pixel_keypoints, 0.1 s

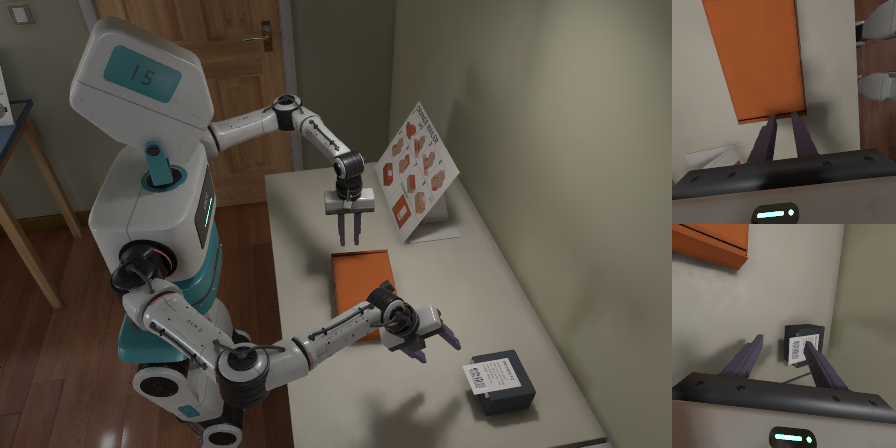R 235 289 1179, 54 50 68, 83 -43 -35, 76. L 38 45 1449, 2 74 67, -100 7 -4, 27. Base. Camera 1156, -2 -74 -67

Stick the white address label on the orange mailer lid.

R590675486600716480636688479 L512475501504523501521522501 B500500500
